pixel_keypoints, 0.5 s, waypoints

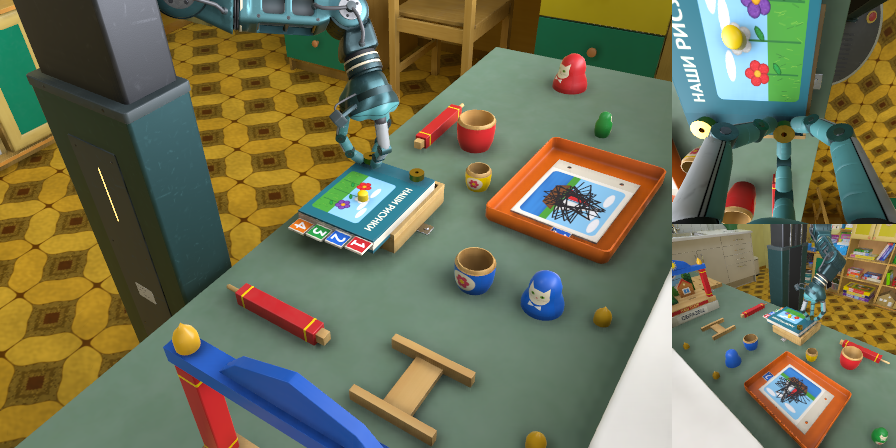R 61 -122 1094, 6 77 63, -44 -55 71, 20, tips 0 -18 152, 16 9 152, -16 9 152. Base. Camera 670, -7 -78 -63

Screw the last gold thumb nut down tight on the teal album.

R531305499529401506538391493t500514493i480489488m520488488 B500500500
